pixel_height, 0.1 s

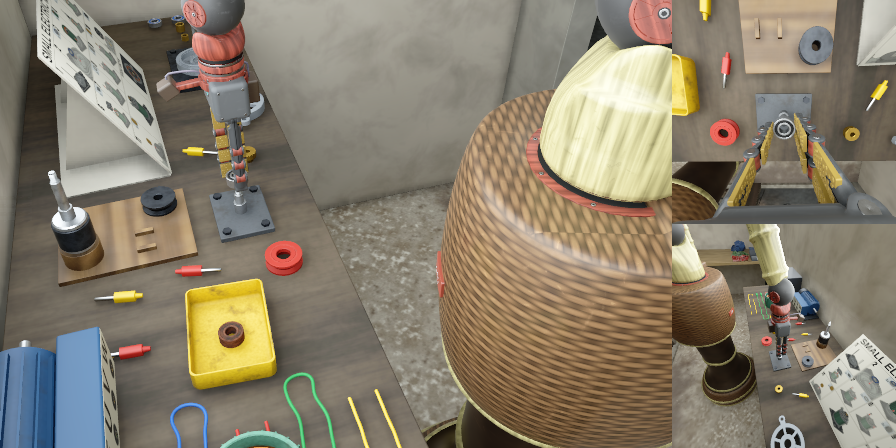R -164 607 799, 0 100 0, -34 0 94, 33. Camera 699, 0 67 74, 100 1 0

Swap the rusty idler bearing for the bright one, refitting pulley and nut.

R237177079500500500490
